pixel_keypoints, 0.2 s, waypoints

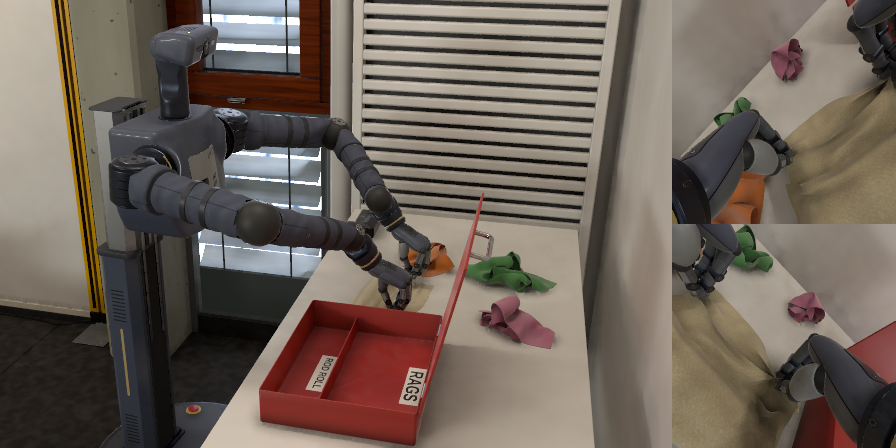R 146 201 1920, 4 92 38, 100 -3 -6, 0, tips 13 36 125, 17 49 125, 4 46 125, -12 47 122, -28 49 110. L 207 134 2082, 4 93 35, -90 -12 42, 0, tips 13 -39 125, 18 -46 124, 4 -44 124, -13 -47 122, -27 -49 109. Base. Camera 1747, 0 -93 -38

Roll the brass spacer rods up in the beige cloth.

R556550498552617498563616498t504523491i503486494m501495497r500500500l500501500 L575507499572569499579571499t503490497i503500500m500496500r500496500l500496500 B500500500
